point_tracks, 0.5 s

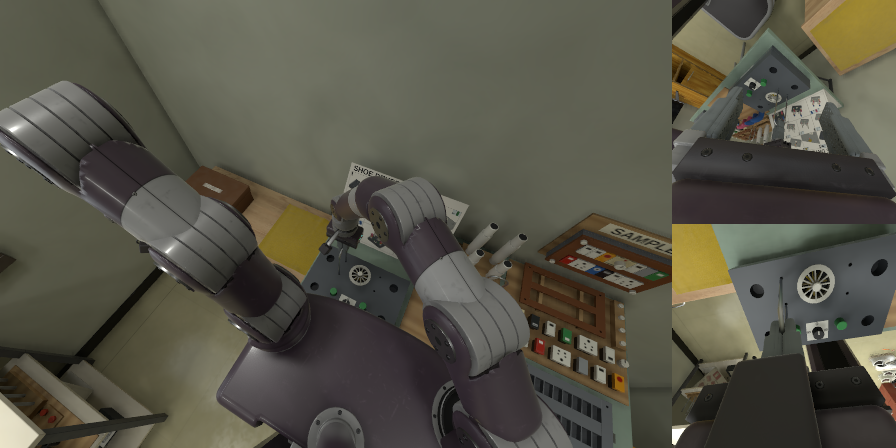R 25 73 838, 0 52 85, 89 39 -23, 5. L -295 62 686, 44 42 79, -14 -84 53, 94. Base. Camera 969, 0 -53 -85
0: (344.1, 227.0, 0.736)
1: (339.4, 244.8, 0.841)
2: (346.6, 248.0, 0.835)
10: (177.4, 228.3, 0.591)
11: (221.7, 228.5, 0.716)
12: (217.9, 268.0, 0.656)
base: (0.000, 0.000, 0.000)

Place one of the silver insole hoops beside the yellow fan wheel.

0: (344.2, 228.5, 0.743)
1: (340.2, 246.3, 0.848)
2: (346.0, 248.9, 0.843)
10: (177.3, 228.2, 0.591)
11: (221.6, 228.5, 0.716)
12: (217.8, 267.9, 0.656)
